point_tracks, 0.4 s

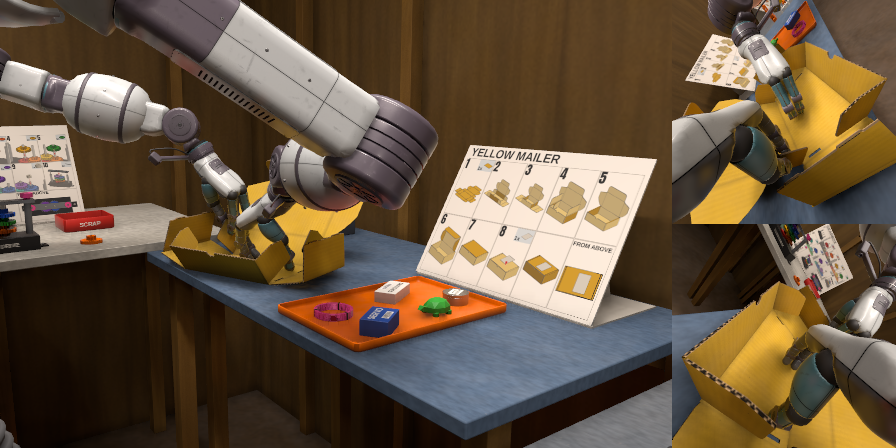R -146 77 1412, 18 84 50, -84 -14 53, 81, tips 19 6 153, 28 107 154, 6 107 154. L -245 5 1529, 8 88 47, -85 -18 49, 0, tips 20 -46 153, 29 -64 154, 6 -65 153. Base. Camera 362, 0 -98 -19
0: (253.5, 211.0, 1.352)
1: (285.9, 262.5, 1.386)
2: (249.4, 254.8, 1.439)
3: (0.019, 0.006, 0.153)
4: (0.028, 0.107, 0.154)
5: (0.006, 0.107, 0.154)
10: (221.1, 178.3, 1.472)
11: (226.4, 224.3, 1.534)
12: (233.0, 225.9, 1.524)
13: (0.020, -0.046, 0.153)
14: (0.029, -0.064, 0.154)
15: (0.006, -0.065, 0.153)
base: (0.000, 0.000, 0.000)

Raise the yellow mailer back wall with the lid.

0: (254.4, 218.1, 1.357)
1: (287.3, 268.9, 1.389)
2: (251.7, 262.2, 1.443)
3: (0.022, 0.008, 0.153)
4: (0.030, 0.107, 0.155)
5: (0.006, 0.108, 0.154)
10: (203.1, 193.3, 1.430)
11: (218.2, 231.9, 1.513)
12: (225.0, 233.4, 1.503)
13: (0.023, -0.061, 0.147)
14: (0.029, -0.052, 0.149)
15: (0.006, -0.060, 0.151)
